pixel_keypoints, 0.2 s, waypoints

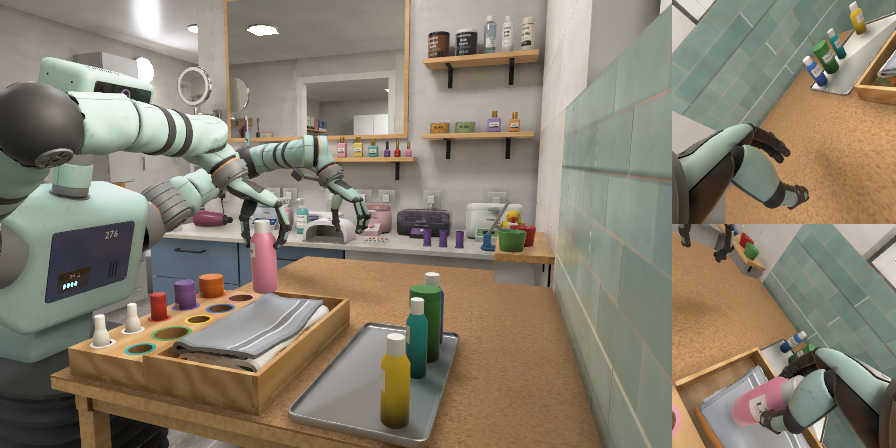R -124 31 802, 1 99 14, 99 1 -12, 37, tips 12 12 104, 17 62 105, 4 62 105. L 28 9 1064, 1 99 14, -87 -6 49, 42, tips 13 -12 105, 18 -66 106, 4 -67 105. Base. Camera 307, 0 -99 -14

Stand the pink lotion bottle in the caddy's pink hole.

R416421537408520534430520538t501519497i500489498m500494498 L511427500t500501500i500501500m500500500 B500500500
